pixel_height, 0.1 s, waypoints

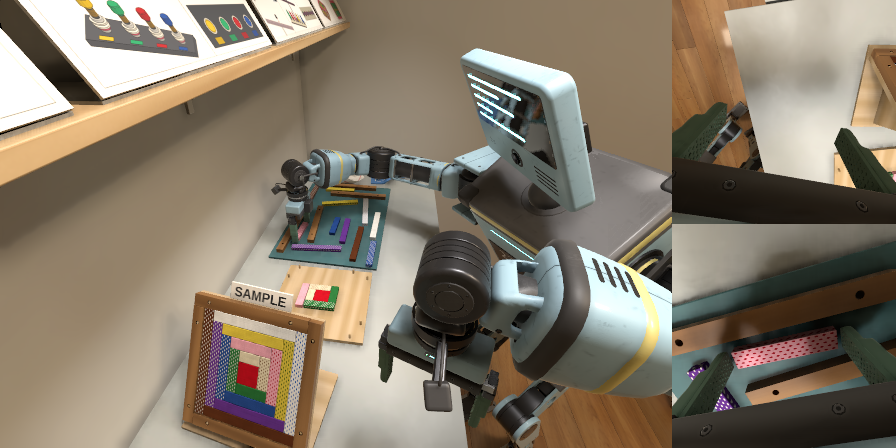R -139 641 956, 0 100 0, 25 0 97, 110. L 110 440 256, 0 100 1, -86 0 51, 110. Base. Camera 666, -2 55 84, 100 3 0

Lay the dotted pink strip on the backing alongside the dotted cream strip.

R300228025500500500485 L427391226500500501500 B500500500
